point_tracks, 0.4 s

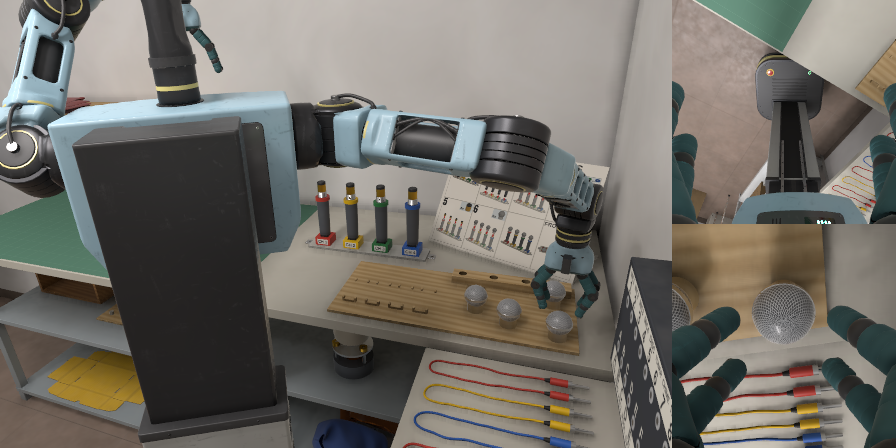R 454 157 976, 5 91 40, 86 16 -49, 50, tips 19 -33 131, 19 33 131, -19 33 131, -19 -33 131. L -335 -354 1109, 6 91 40, 99 -11 11, 112, tips 19 66 131, 19 -66 131, -19 -66 131, -19 66 131. Base. Camera 1441, -6 -91 -40
0: (569.9, 247.7, 0.928)
1: (543.0, 297.1, 0.993)
2: (580.7, 305.6, 0.959)
3: (0.019, -0.033, 0.131)
4: (0.019, 0.033, 0.131)
5: (-0.019, 0.033, 0.131)
6: (-0.019, -0.033, 0.131)
10: (177.9, 9.9, 1.061)
11: (217.2, 65.1, 1.116)
12: (158.2, 69.6, 1.102)
13: (0.019, 0.066, 0.131)
14: (0.019, -0.066, 0.131)
15: (-0.019, -0.066, 0.131)
16: (-0.019, 0.066, 0.131)
base: (0.000, 0.000, 0.000)

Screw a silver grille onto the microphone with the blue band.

0: (568.3, 256.1, 0.936)
1: (541.9, 304.4, 1.002)
2: (579.6, 313.0, 0.967)
10: (177.7, 9.8, 1.060)
11: (217.1, 65.0, 1.116)
12: (158.1, 69.6, 1.102)
